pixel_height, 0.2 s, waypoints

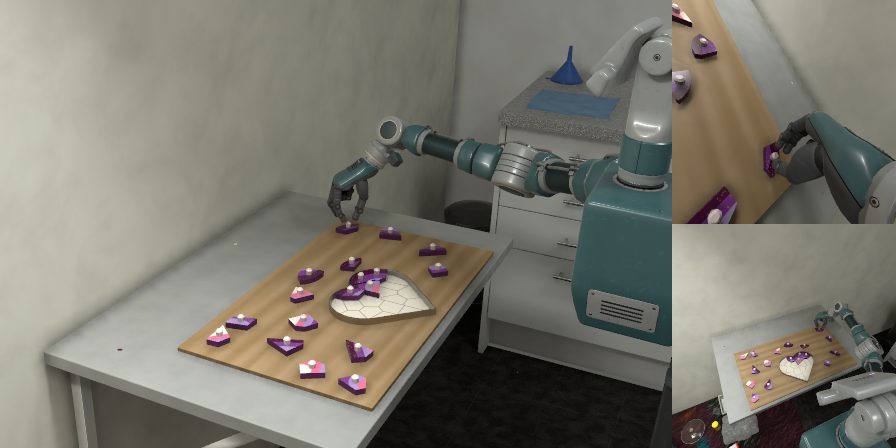R 45 799 1846, 0 100 1, -99 0 -14, 14, tips 15 32 124, 23 61 125, 6 61 125, -10 40 66, -21 39 60. Base. Camera 849, 1 41 91, 100 -2 0

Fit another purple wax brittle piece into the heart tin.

R348218041500499500499t500500499i501500500m500500499r500500500l500500500 B500499500
